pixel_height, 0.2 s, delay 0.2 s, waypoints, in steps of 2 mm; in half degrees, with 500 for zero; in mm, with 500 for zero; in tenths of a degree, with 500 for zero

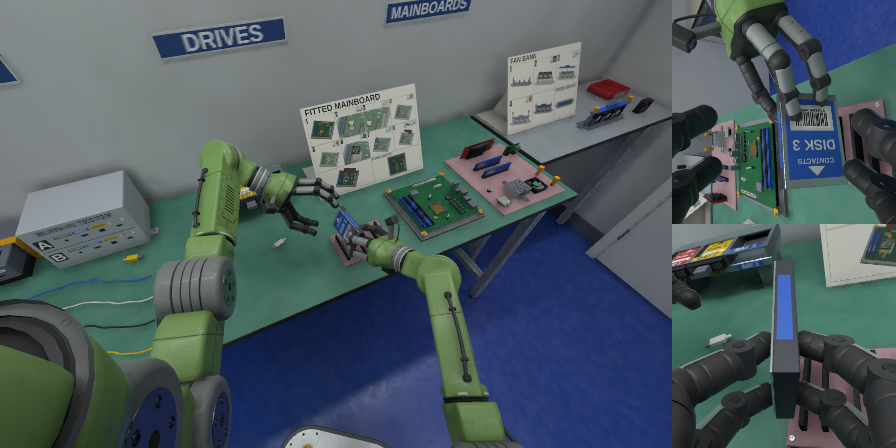R 51 601 468, -59 40 70, 81 25 54, 8, tips 19 -11 146, 18 13 146, -18 12 146, -18 -13 146. L -32 527 479, 85 51 -15, -53 83 -15, 82, tips 19 49 146, 18 -49 147, -18 -49 147, -18 49 147. Base. Camera 1573, 0 76 65, 100 0 0

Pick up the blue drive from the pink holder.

R357232499498485526492t500524487i500467481m500468481r500530483 L322212523500500500499t500499500i500500500m500501500r500500500 B500500500
